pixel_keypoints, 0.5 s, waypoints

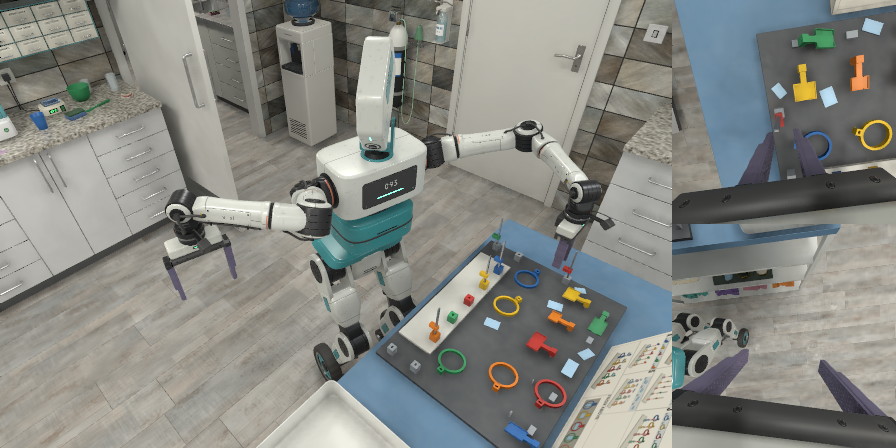R -338 158 1155, 5 77 64, -86 35 -36, 128. L 699 112 1359, 5 78 63, -71 47 -53, 36. Base. Camera 1079, -5 -77 -64

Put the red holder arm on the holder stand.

R361538500 L740523500726573500733559500
